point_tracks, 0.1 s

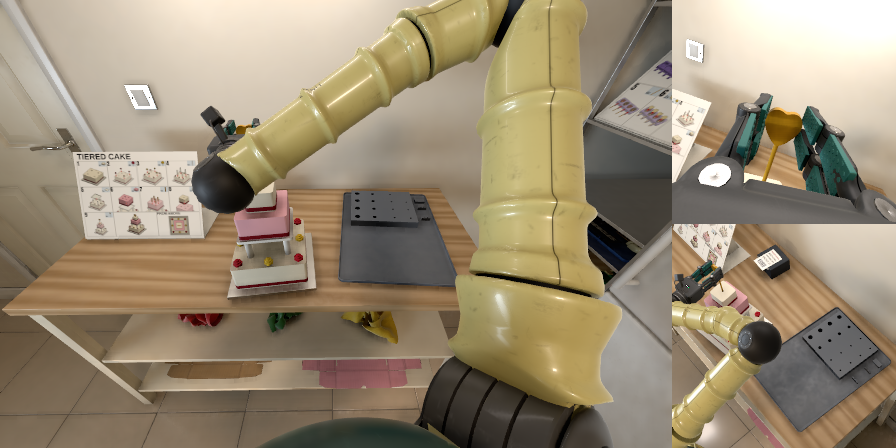R -197 -197 560, -15 -60 78, 99 -11 10, 39. Base. Head -37 38. Camera 615, 0 -78 -62
0: (235.8, 153.9, 0.466)
1: (230.4, 133.3, 0.557)
2: (258.1, 131.4, 0.563)
base: (0.000, 0.000, 0.000)
head: (-0.651, 0.668)

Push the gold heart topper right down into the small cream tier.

0: (240.6, 172.3, 0.489)
1: (243.4, 149.0, 0.582)
2: (252.6, 148.3, 0.584)
head: (-0.649, 0.668)
